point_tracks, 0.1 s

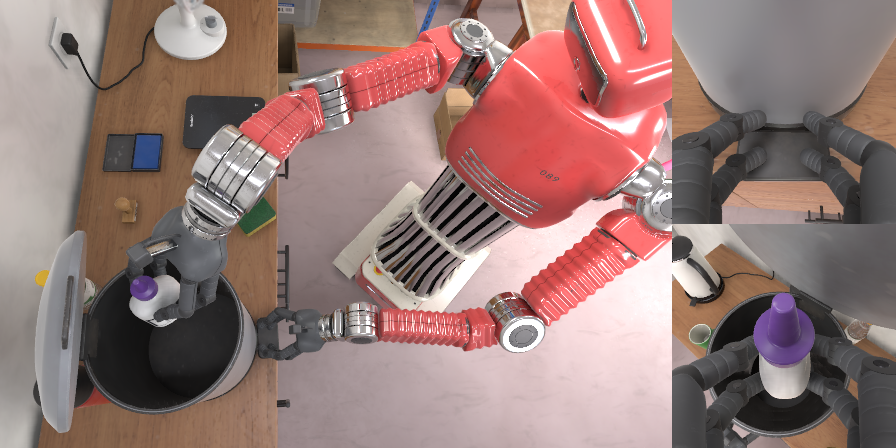R -236 94 577, -56 65 52, -67 -72 17, 34, tips 18 -24 146, 18 25 146, -18 24 146, -18 -22 146. L -157 259 981, -89 22 41, -9 -94 32, 30, tips 18 23 147, 18 -23 147, -18 -23 147, -18 23 147. Camera 1065, 11 -33 -94
0: (195.1, 236.9, 0.515)
1: (172.8, 307.5, 0.572)
2: (149.0, 278.0, 0.582)
3: (0.018, -0.024, 0.146)
4: (0.018, 0.025, 0.146)
5: (-0.018, 0.024, 0.146)
6: (-0.018, -0.022, 0.146)
10: (312.1, 329.0, 0.932)
11: (266.7, 324.2, 0.989)
12: (267.5, 346.5, 0.973)
13: (0.018, 0.023, 0.147)
14: (0.018, -0.023, 0.147)
15: (-0.018, -0.023, 0.147)
16: (-0.018, 0.023, 0.147)

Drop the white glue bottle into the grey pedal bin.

0: (199.1, 262.5, 0.543)
1: (175.9, 322.3, 0.605)
2: (159.7, 301.8, 0.612)
3: (0.018, -0.008, 0.141)
4: (0.018, 0.001, 0.137)
5: (-0.018, 0.002, 0.138)
6: (-0.018, -0.001, 0.138)
10: (311.8, 329.6, 0.939)
11: (267.1, 325.0, 0.997)
12: (268.0, 347.1, 0.981)
15: (-0.018, -0.024, 0.147)
16: (-0.018, 0.026, 0.148)
